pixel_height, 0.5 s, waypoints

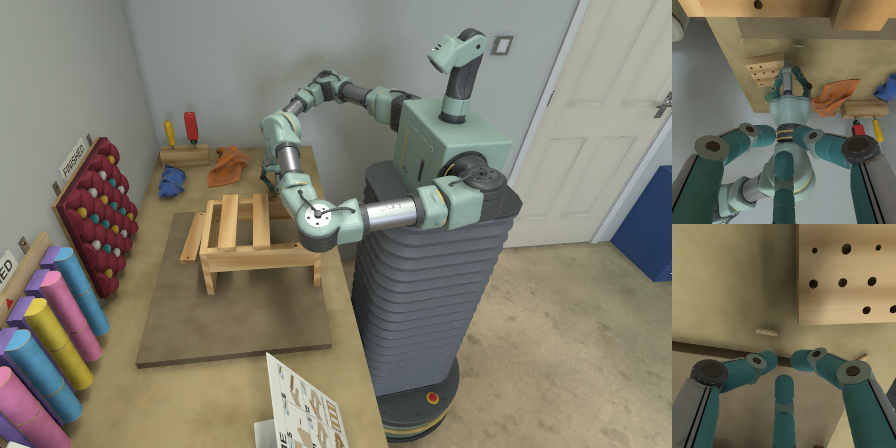R -172 813 1204, 0 100 0, 98 0 -20, 16, tips 0 -16 146, 14 8 146, -14 8 147. L -132 595 1043, -11 72 69, -79 35 -50, 18, tips 0 17 146, 15 -8 146, -15 -8 146. Base. Camera 900, 4 63 78, 100 -6 0

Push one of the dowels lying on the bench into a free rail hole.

R266193062500435500501t500500500i500501500m499500500 L280158305500500500501t500501500i500499500m501500500 B500500500
